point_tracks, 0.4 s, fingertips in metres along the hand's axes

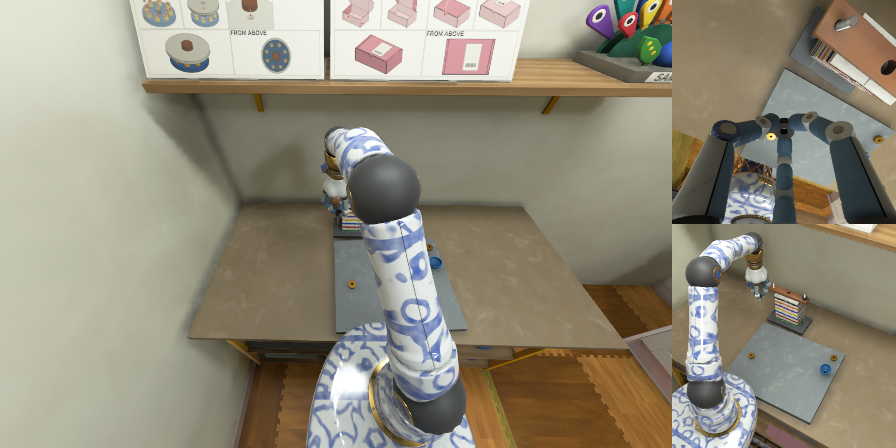R 7 -47 763, 0 66 75, 100 1 -1, 17, tips 0 -14 146, 12 8 145, -18 12 147. Base. Camera 776, 0 -66 -75
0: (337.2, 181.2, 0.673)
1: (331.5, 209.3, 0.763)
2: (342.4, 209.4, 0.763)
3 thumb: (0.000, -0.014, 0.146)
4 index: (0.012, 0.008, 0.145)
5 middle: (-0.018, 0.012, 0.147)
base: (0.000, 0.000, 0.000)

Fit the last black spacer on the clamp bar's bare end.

0: (338.5, 162.2, 0.724)
1: (335.1, 190.7, 0.815)
2: (341.2, 190.7, 0.815)
3 thumb: (-0.001, -0.010, 0.144)
4 index: (0.006, 0.006, 0.143)
5 middle: (-0.008, 0.005, 0.142)
